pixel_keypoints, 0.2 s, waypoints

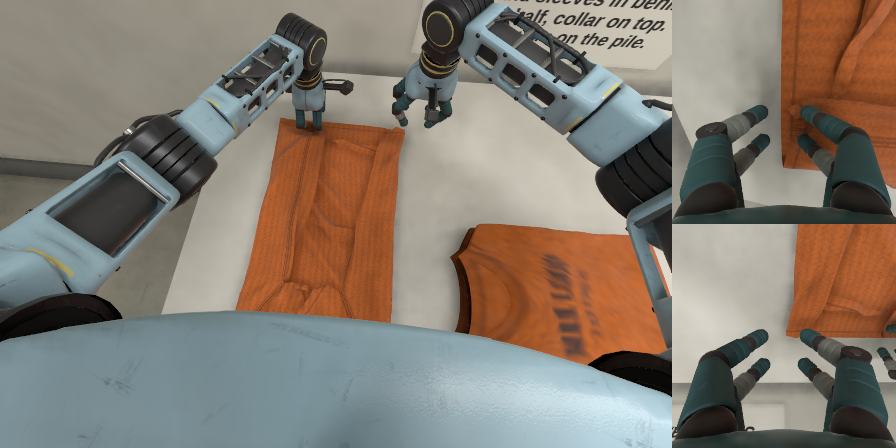R 164 -222 619, 2 24 97, -100 -9 4, 32, tips 19 -24 131, 19 24 131, -19 24 131, -19 -24 131. L -54 -256 729, 2 22 98, -10 97 -22, 33, tips 18 25 131, 19 -24 131, -19 -24 131, -19 24 131. Base. Head 6 66. Camera 1392, 0 -40 -91

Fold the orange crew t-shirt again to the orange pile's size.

R597270500593336500565333500t500500499i500500500m500500500r500500500 L472286504476347506478321502t500500500i500500500m500500500r500500501 B500500500 E500500
